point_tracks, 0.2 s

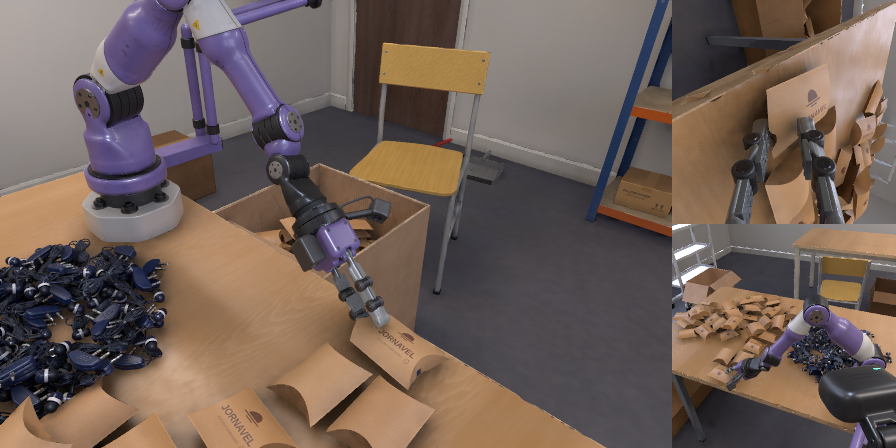R 41 110 572, 48 86 -16, 42 -39 -82, 22. Camera 1171, 1 -85 -52
0: (321.1, 228.8, 0.592)
1: (361.4, 320.1, 0.589)
2: (378.3, 311.9, 0.555)

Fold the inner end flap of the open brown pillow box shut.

0: (322.2, 230.3, 0.591)
1: (362.6, 321.7, 0.589)
2: (379.7, 313.6, 0.555)
